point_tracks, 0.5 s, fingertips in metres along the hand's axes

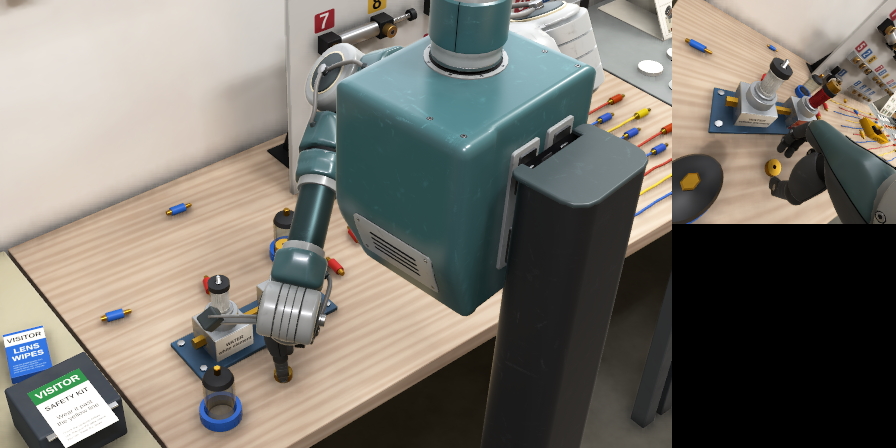R -76 195 1505, 0 77 63, -3 -63 77, 37, tips 15 21 124, 24 73 125, 6 73 125, -10 41 66, -21 39 60. Base. Camera 1136, 1 -78 -63
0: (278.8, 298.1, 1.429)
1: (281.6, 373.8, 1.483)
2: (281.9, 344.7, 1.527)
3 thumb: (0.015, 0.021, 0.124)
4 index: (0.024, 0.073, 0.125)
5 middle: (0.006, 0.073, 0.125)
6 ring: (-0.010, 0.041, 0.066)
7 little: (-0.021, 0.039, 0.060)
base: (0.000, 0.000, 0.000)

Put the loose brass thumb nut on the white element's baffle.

0: (279.7, 310.7, 1.444)
1: (282.5, 376.9, 1.510)
2: (282.6, 364.0, 1.530)
3 thumb: (0.015, 0.028, 0.124)
4 index: (0.023, 0.062, 0.126)
5 middle: (0.006, 0.061, 0.126)
